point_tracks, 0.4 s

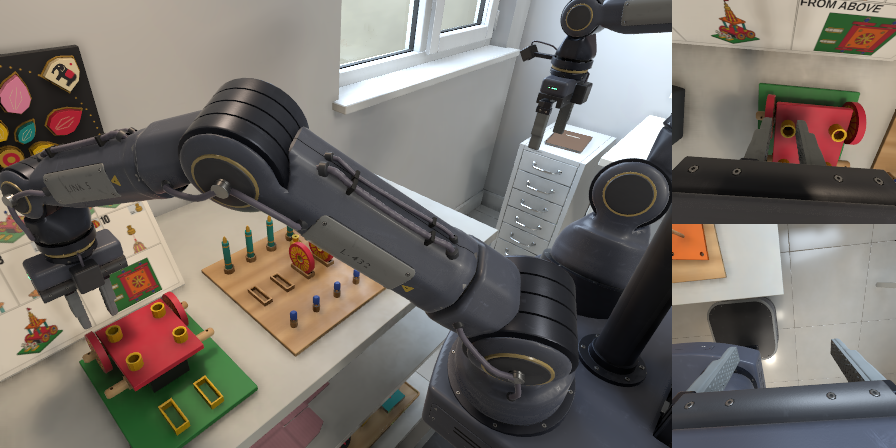R 434 -183 880, -3 82 57, 71 -39 59, 110. L -360 134 650, -3 82 57, 70 -39 60, 28. Base. Camera 600, 3 -82 -57
0: (566.4, 74.2, 0.812)
1: (533.0, 142.5, 0.842)
2: (559.4, 125.8, 0.919)
10: (71.1, 249.2, 0.581)
11: (112.8, 303.8, 0.664)
12: (79.9, 320.1, 0.635)
base: (0.000, 0.000, 0.000)

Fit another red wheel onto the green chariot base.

0: (566.5, 74.2, 0.812)
1: (533.1, 142.5, 0.842)
2: (559.5, 125.9, 0.919)
10: (144.9, 218.8, 0.624)
11: (175.5, 273.6, 0.707)
12: (147.3, 287.7, 0.678)
